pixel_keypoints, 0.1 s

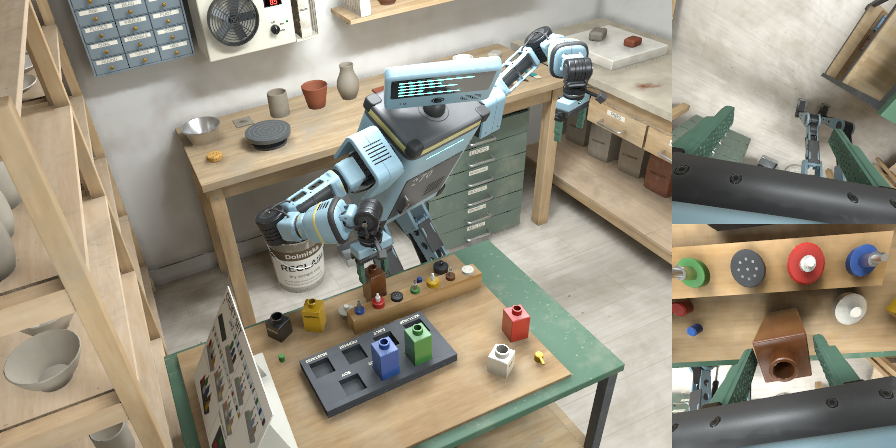R 108 143 1732, 10 80 59, -84 38 -38, 66. L 755 -302 1945, 10 81 58, -78 43 -46, 110. Base. Camera 1238, -10 -81 -58

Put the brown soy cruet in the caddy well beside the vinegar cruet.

R533529505543572500530581509 L735309500 B500500500
